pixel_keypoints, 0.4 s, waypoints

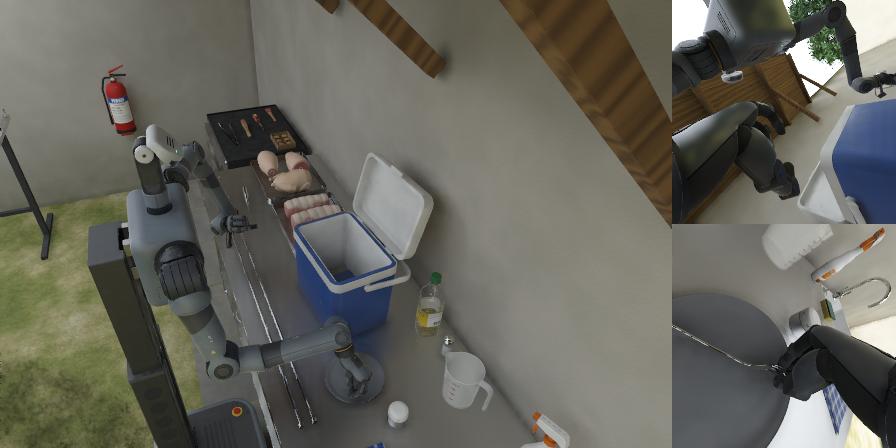R 59 532 1501, -21 89 40, 86 36 -35, 0, tips 18 37 123, 24 55 124, 6 52 125, -13 47 120. L -322 9 1835, 98 -5 -21, 21 5 98, 27, tips 17 -16 108, 27 -76 109, 6 -44 75, -13 -40 67. Camera 1363, 1 -80 -60

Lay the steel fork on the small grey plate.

R526702499512740503524750497t499484500i501516500m500516499r498520501 L389504500t500501500i500499500m500500500r500500500
